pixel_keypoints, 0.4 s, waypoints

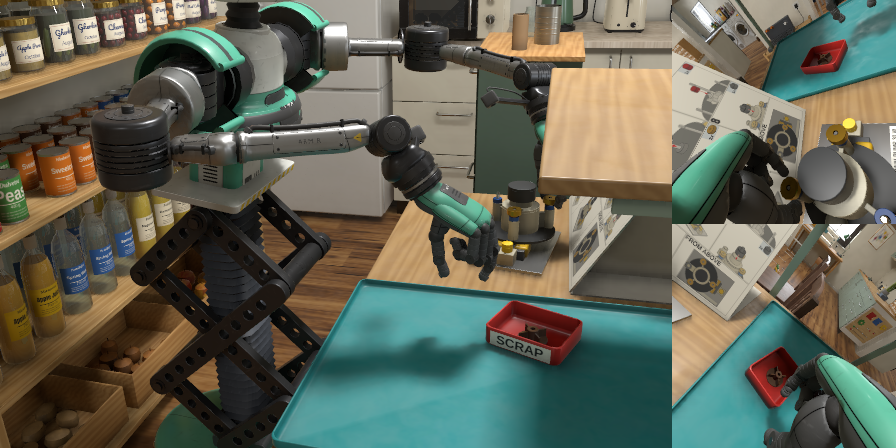R 181 65 984, 5 92 38, 95 7 -29, 24, tips 15 19 125, 15 75 125, 6 43 74, -10 40 66, -21 39 59. L 387 -48 1246, 5 91 40, -27 -37 89, 17, tips 15 -24 124, 15 -69 125, 7 -44 74, -10 -40 66, -21 -39 59. Base. Camera 558, -5 -92 -39

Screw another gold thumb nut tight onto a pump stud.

R628449500610566500642570500t500500500i500500500m500500500r500500500l501500499 L718362501707454497720463503t500500500i500500500m500500500r500500500l500500498 B500500500
